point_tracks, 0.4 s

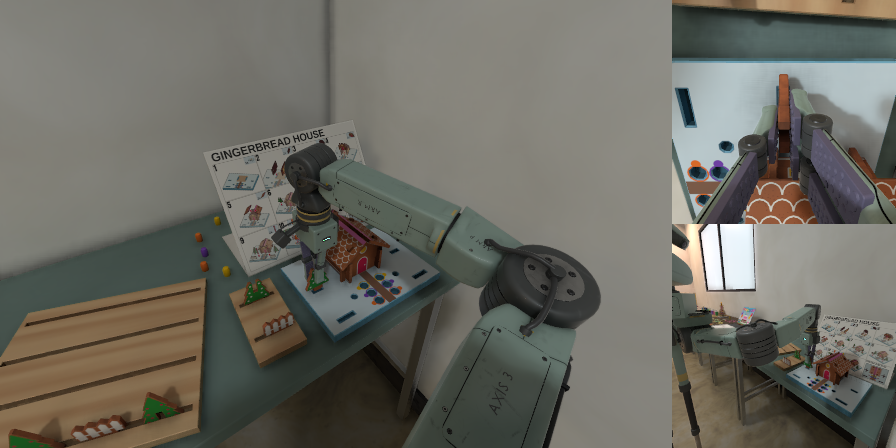R -41 105 661, 0 81 58, -57 -48 67, 7. Base. Camera 538, 0 -82 -57
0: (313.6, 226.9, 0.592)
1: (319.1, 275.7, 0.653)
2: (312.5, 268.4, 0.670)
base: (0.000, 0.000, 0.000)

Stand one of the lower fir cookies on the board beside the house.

0: (314.0, 231.7, 0.598)
1: (318.5, 278.7, 0.661)
2: (313.6, 273.1, 0.675)
